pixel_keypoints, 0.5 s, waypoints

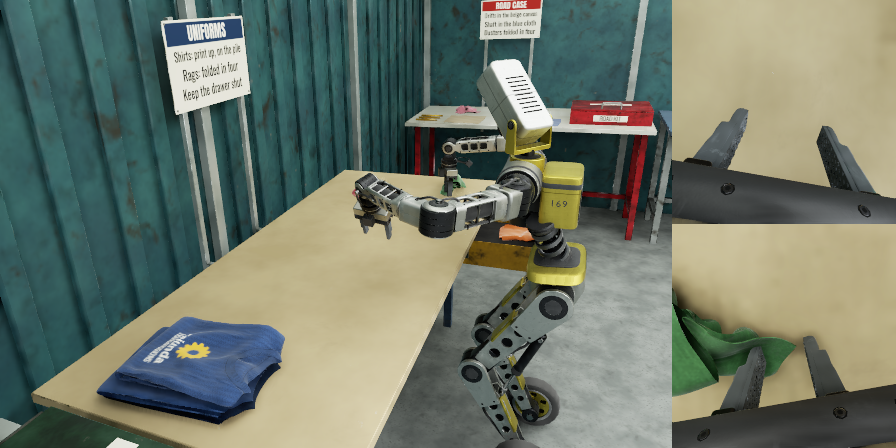R 496 -143 2385, 5 90 44, 6 43 -90, 39. L 132 26 1715, 19 65 74, 88 22 -42, 69. Base. Camera 1620, -5 -93 -37

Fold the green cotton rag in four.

R611415502609450502612457502 L535473500553515500527506500
